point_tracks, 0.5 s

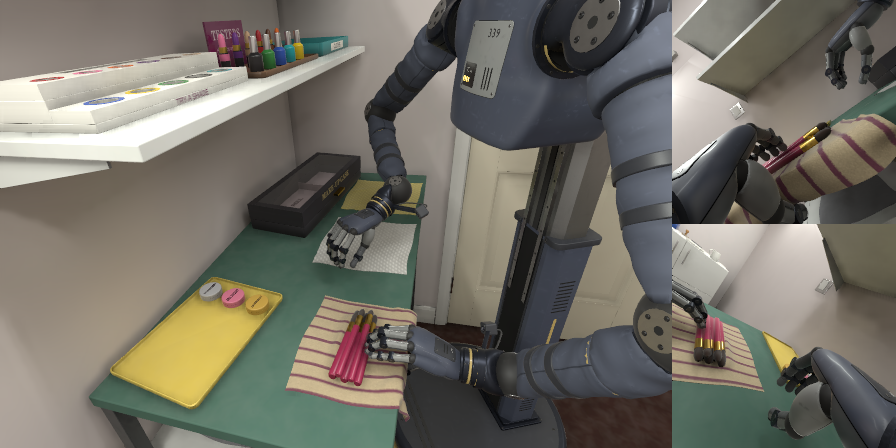R 27 89 842, -33 93 16, -69 -12 -71, 29, tips 15 24 125, 21 69 125, 4 69 125, -13 69 122, -27 71 109. L 95 250 687, -75 42 51, 60 76 26, 73, tips 15 -1 124, 21 -89 126, 4 -90 125, -13 -90 121, -28 -91 109. Base. Camera 1021, -6 -86 -50
0: (363.7, 213.4, 0.822)
1: (353.2, 261.5, 0.859)
2: (339.2, 260.6, 0.824)
3: (0.015, 0.024, 0.125)
4: (0.021, 0.069, 0.125)
5: (0.004, 0.069, 0.125)
6: (-0.013, 0.069, 0.122)
7: (-0.027, 0.071, 0.109)
10: (440.6, 337.1, 0.626)
11: (397.8, 369.0, 0.699)
12: (370.4, 336.6, 0.675)
13: (0.015, -0.001, 0.124)
14: (0.021, -0.089, 0.126)
15: (0.004, -0.090, 0.125)
16: (-0.013, -0.090, 0.121)
17: (-0.028, -0.091, 0.109)
base: (0.000, 0.000, 0.000)

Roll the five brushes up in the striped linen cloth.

0: (363.8, 213.3, 0.822)
1: (353.3, 261.4, 0.860)
2: (339.1, 260.5, 0.824)
3: (0.015, 0.024, 0.124)
4: (0.021, 0.068, 0.125)
10: (440.3, 334.9, 0.624)
11: (395.5, 364.8, 0.696)
12: (371.8, 336.8, 0.675)
13: (0.015, -0.012, 0.125)
17: (-0.027, -0.090, 0.109)
